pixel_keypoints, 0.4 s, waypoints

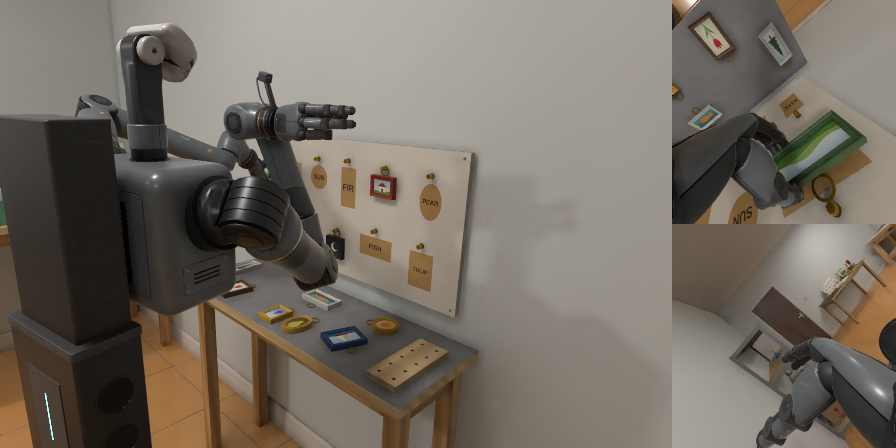R 15 -200 835, 100 0 8, 8 26 -96, 96, tips 17 -10 123, 29 104 124, 6 104 124, -13 40 66. L -186 -164 1486, 71 -16 68, 2 -97 -25, 54, tips 17 -11 124, 27 -81 125, 6 -82 124, -13 -42 57. Base. Camera 596, 2 -96 -26

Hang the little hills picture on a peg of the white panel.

R443336500t500500500i500500500m500500500r500500500 L419421501448403503449430500t502476497i499513498m500512497r500501501 B500500500
